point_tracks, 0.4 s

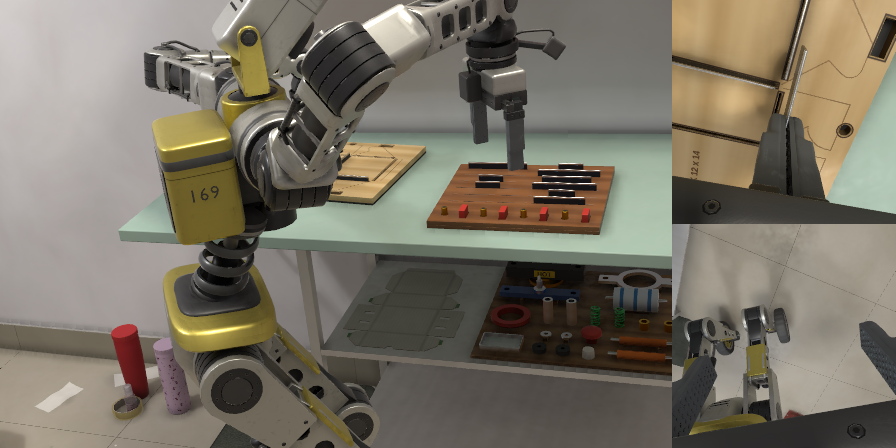R 225 -107 1348, 12 90 41, 25 37 -89, 110. L -49 -154 2145, 12 90 41, -41 42 -81, 1. Base. Camera 811, -12 -90 -41
0: (491.9, 62.8, 1.299)
1: (478.4, 132.8, 1.406)
2: (516.0, 161.0, 1.290)
10: (305.7, 102.0, 2.096)
11: (310.9, 155.3, 2.137)
12: (315.0, 151.9, 2.154)
base: (0.000, 0.000, 0.000)

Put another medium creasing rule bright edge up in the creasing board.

0: (492.0, 63.1, 1.299)
1: (478.5, 133.1, 1.407)
2: (516.2, 161.3, 1.291)
10: (267.3, 102.8, 2.149)
11: (273.0, 154.7, 2.190)
12: (277.3, 151.5, 2.206)
